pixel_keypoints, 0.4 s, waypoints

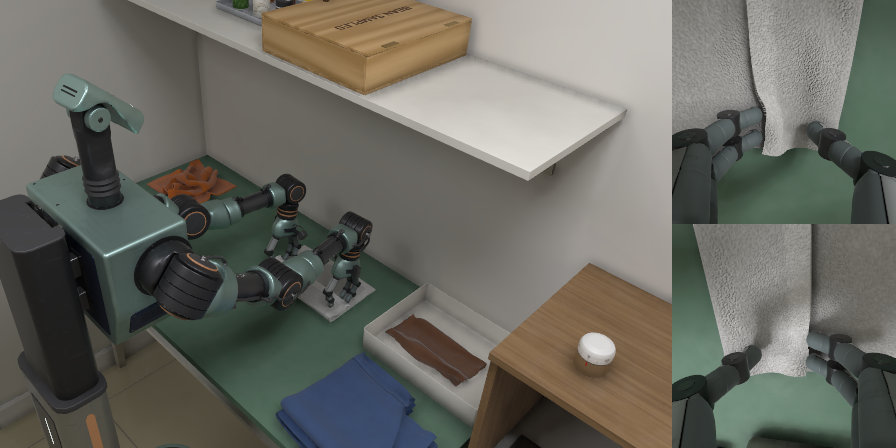R 7 209 1803, -18 85 49, 69 -24 68, 40, tips 0 -29 145, 12 28 146, -12 28 146. L -165 109 1931, -15 89 43, -69 21 -69, 39, tips 0 29 145, 12 -28 147, -12 -27 147. Base. Camera 1243, 4 -81 -58

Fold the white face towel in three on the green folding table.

R510550487495607493513592494t500500500i500500500m500501500 L443489491435547496453535497t500499500i500500500m500500500 B502500500
